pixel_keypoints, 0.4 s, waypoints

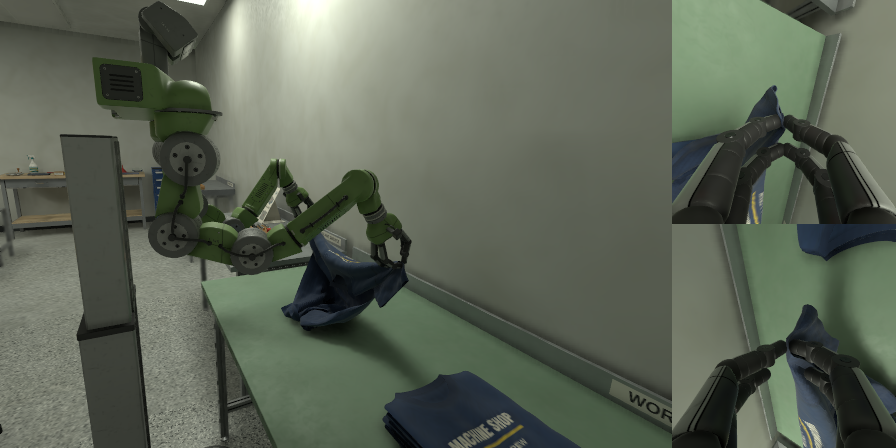R 176 98 982, 46 77 44, -79 59 -20, 0, tips 19 -3 143, 18 13 146, -18 32 146, -18 -24 146. L -110 -23 1492, 46 77 45, 67 -63 39, 0, tips 19 5 148, 18 -10 148, -18 -5 147, -18 4 147. Base. Camera 1435, 3 -98 -22

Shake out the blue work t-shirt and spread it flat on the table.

R535472466560514471556521472t500506497i500486493m500500500r500500500 L451436483470464486467470487t499463472i500551457m500546459r500453457 B500500500
